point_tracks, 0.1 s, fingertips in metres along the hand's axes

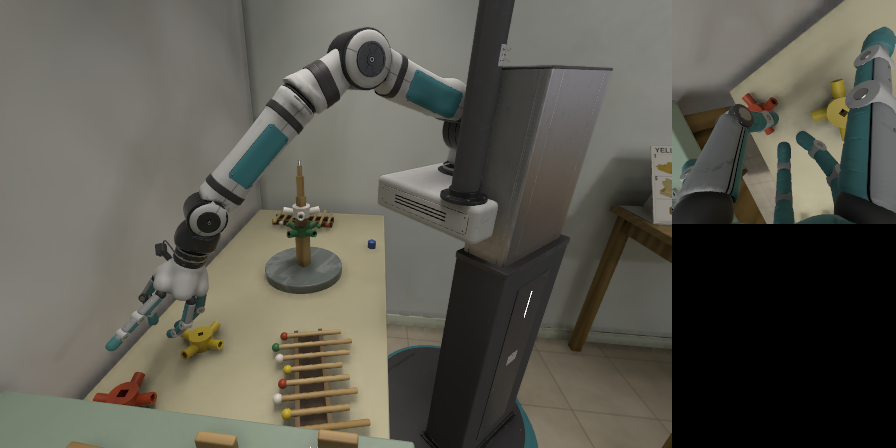R -346 203 657, -41 88 23, 91 40 9, 32, tips 0 -24 147, 110 -36 132, 14 19 147, -14 19 146, -113 -37 129. Base. Camera 576, 0 -91 -41
0: (183.3, 272.7, 0.629)
1: (153.4, 317.6, 0.654)
2: (177.6, 327.1, 0.659)
3 thumb: (0.000, -0.024, 0.147)
4 index: (0.110, -0.036, 0.132)
5 middle: (0.014, 0.019, 0.147)
6 ring: (-0.014, 0.019, 0.146)
7 little: (-0.113, -0.037, 0.129)
base: (0.000, 0.000, 0.000)

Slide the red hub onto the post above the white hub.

0: (175.2, 287.5, 0.617)
1: (142.0, 334.3, 0.635)
2: (169.3, 340.8, 0.650)
4 index: (0.114, -0.037, 0.128)
5 middle: (0.015, 0.020, 0.146)
